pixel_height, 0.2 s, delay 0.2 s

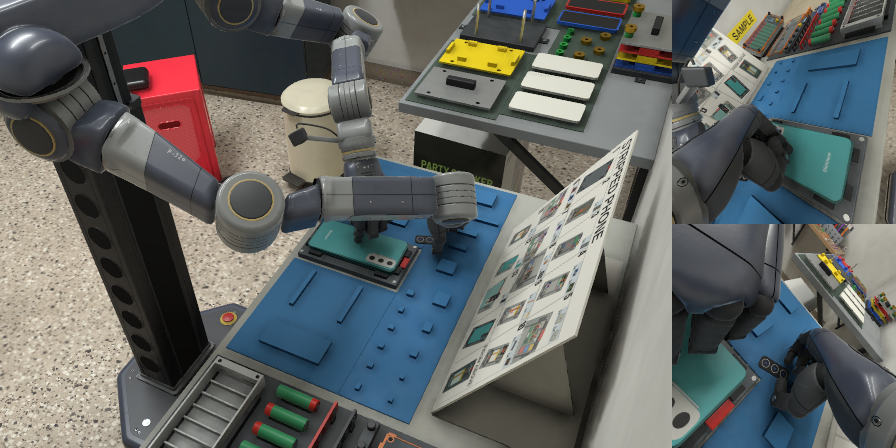R 146 833 858, 0 100 3, 15 -3 99, 11, tips 18 28 106, 18 66 108, 7 43 74, -10 40 66, -21 39 60. L 4 799 838, -7 99 -9, -31 7 95, 0, tips 21 -44 81, 17 -47 124, 6 -44 74, -10 -40 66, -22 -39 60. Base. Camera 834, -3 67 74, 100 5 0

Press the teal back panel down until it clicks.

R436242000500500500500t500499500i500500500m500500501r500501500l501500500 L357241019501500500500t500500500i500499501m500500500r500500500l500500501 B500500500
